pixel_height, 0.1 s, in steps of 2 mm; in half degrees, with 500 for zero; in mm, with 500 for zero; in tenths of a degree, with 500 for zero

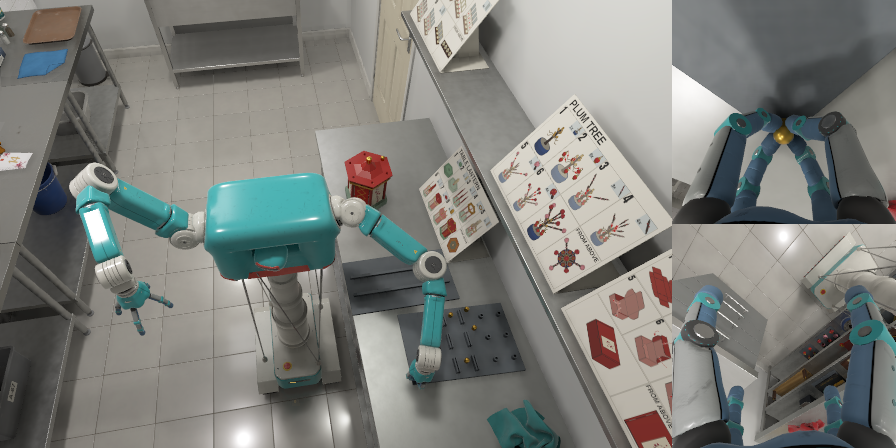R -557 1167 543, 0 100 0, 99 0 15, 126, tips 0 -73 123, 72 0 123, 0 72 123, -72 0 123. L 294 1565 461, 0 100 0, 100 1 8, 10, tips 0 11 121, 12 0 121, 0 -12 121, -11 0 121. Base. Camera 2451, 0 81 59, 100 0 0

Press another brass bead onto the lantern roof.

L418376454500500500490t500466467i458500448m500543446r542500449 B500500500
